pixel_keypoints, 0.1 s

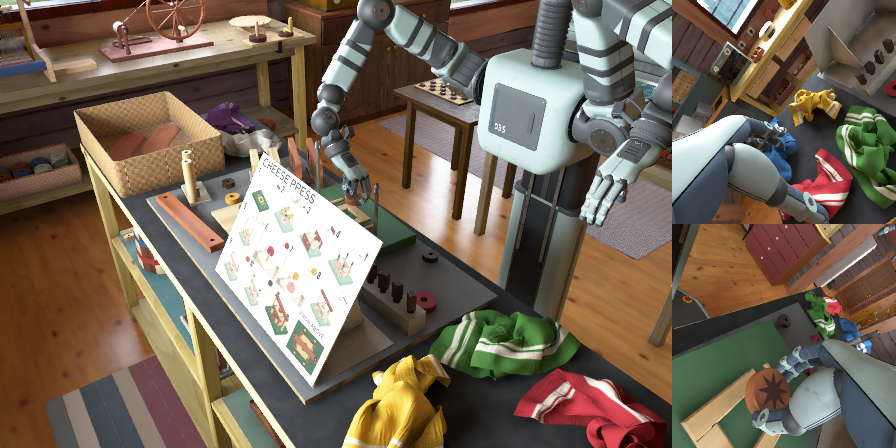R 51 -70 1393, 1 84 55, 68 39 -61, 42, tips 13 7 105, 20 62 105, 5 61 105, -9 36 47. L 443 -29 910, 1 83 55, 82 -32 48, 81, tips 13 10 103, 18 -89 104, 3 -89 105, -11 -90 102. Base. Camera 1633, 0 -84 -55

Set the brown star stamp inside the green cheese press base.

R509405512501463509514473514t500515498i499492498m500493498r500500500 L786373500 B500500500
